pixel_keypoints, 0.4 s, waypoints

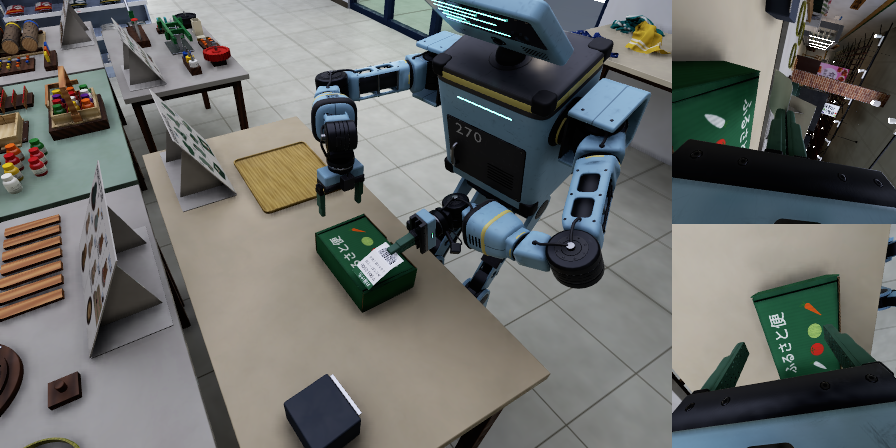R 12 -53 1071, 0 74 67, 87 -34 36, 100. L 143 68 1004, -84 50 -22, -19 -64 -74, 0. Base. Camera 888, -1 -74 -68

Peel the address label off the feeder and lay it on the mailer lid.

R503414500484480501522459500 L573470569537498567539508572 B500501500
